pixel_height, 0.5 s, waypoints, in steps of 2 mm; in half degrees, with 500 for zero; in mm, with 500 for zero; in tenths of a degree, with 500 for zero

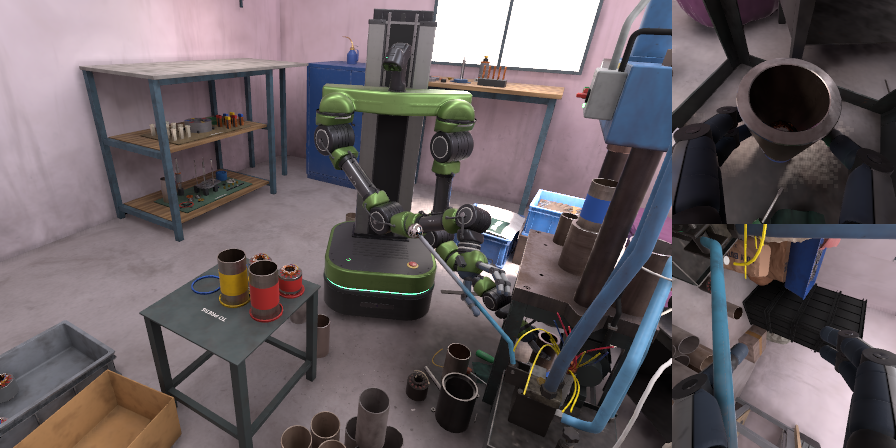R 408 592 783, 16 33 -93, 42 -88 -24, 80, tips 0 -49 146, 12 47 147, -12 48 147. L 775 981 1028, 78 62 -14, -17 0 -98, 62, tips 0 40 145, 12 -39 146, -12 -39 146. Base. Camera 1119, 2 45 89, 100 -4 0

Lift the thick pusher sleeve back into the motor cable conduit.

R491297267500501498483t500513500i500500500m500500500 L550335085505491495485t500465490i500531493m500530493 B500500500
